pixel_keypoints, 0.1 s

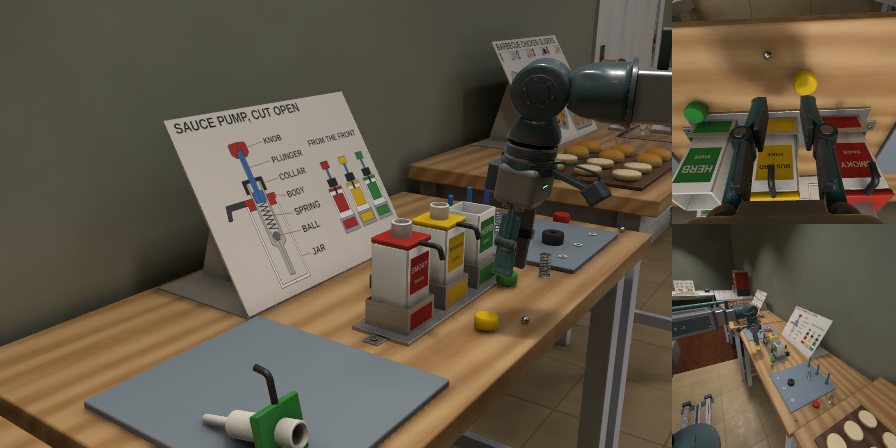R 232 48 961, -8 93 36, -60 24 -76, 30. Base. Camera 425, -1 -96 -29

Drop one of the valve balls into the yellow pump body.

R695476525695594517679611518 B500500500
